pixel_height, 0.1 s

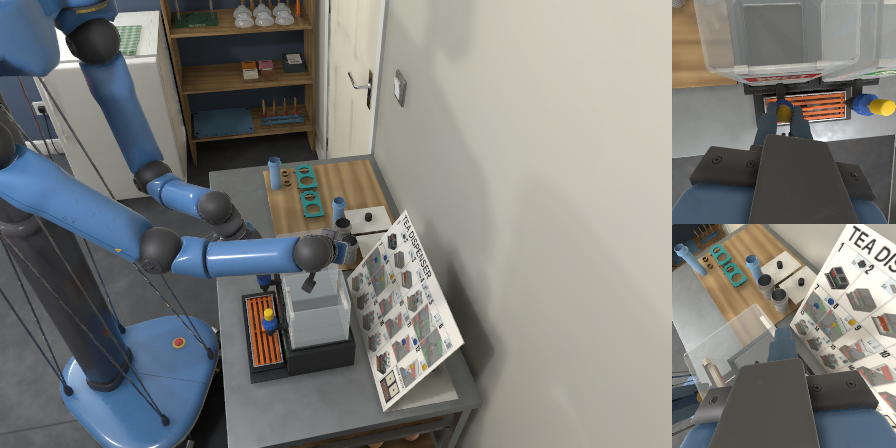R 25 925 869, 23 66 71, 96 -2 -30, 0. L -161 1002 861, 41 91 -2, -3 -1 -100, 21. Base. Camera 1194, 2 70 72, 100 -3 0

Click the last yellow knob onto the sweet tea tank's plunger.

R335249258499500502501 L262270179500500503479 B500500500
